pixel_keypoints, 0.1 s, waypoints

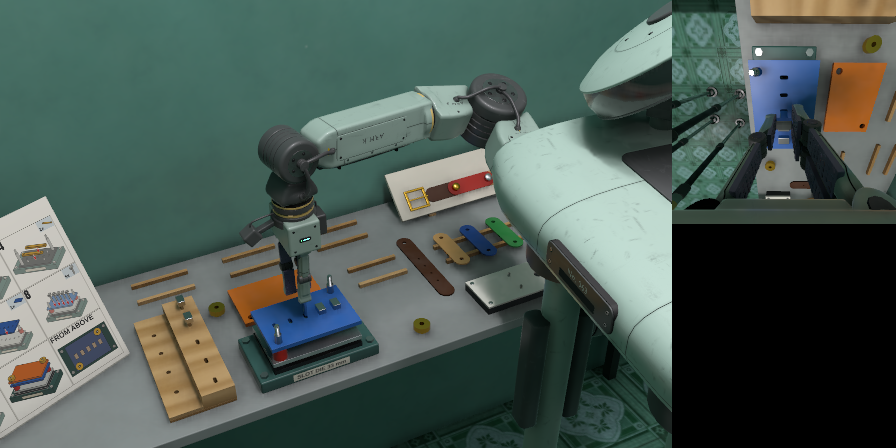R -57 101 1365, 5 82 56, -40 -50 76, 19. Base. Camera 1774, -5 -82 -57

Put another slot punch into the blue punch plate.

R458502501467601504460585499 B500500500
